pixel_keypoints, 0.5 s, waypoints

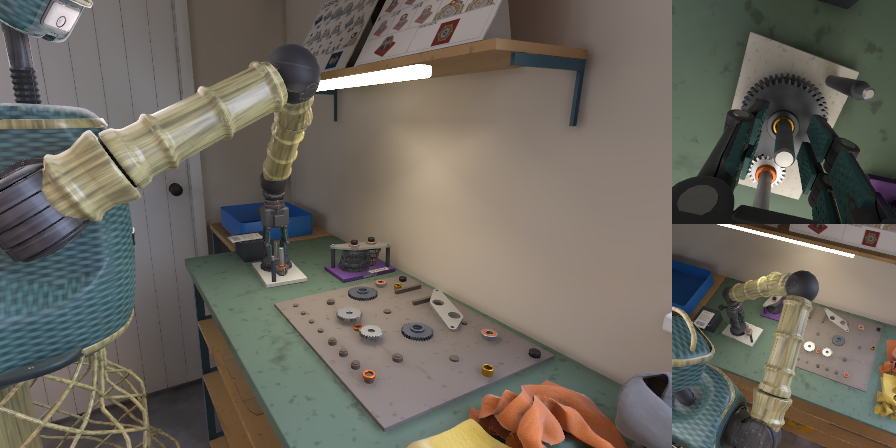R -197 87 1330, -1 96 26, 90 -11 42, 41. Base. Camera 499, 0 -97 -26

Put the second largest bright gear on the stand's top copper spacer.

R440454469428512466454507474 B500500500
